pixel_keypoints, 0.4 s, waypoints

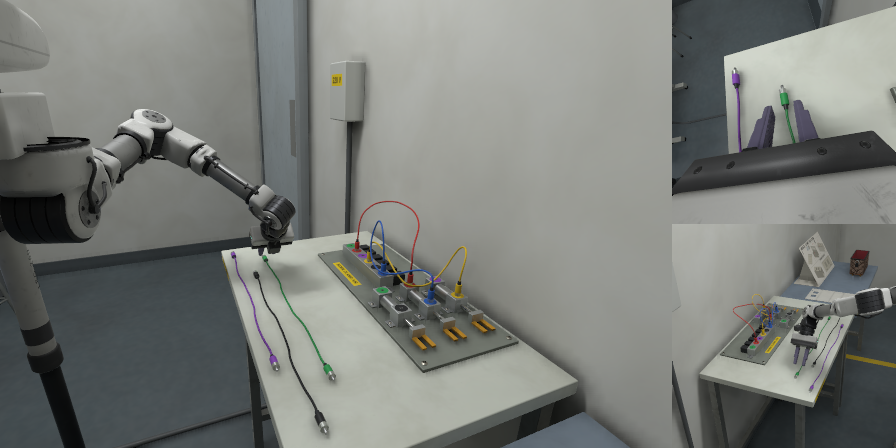R -201 77 1099, -28 47 84, 93 -10 36, 28. Base. Camera 1335, 1 -94 -33

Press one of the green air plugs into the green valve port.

R435521534422548530437545530 B500500500
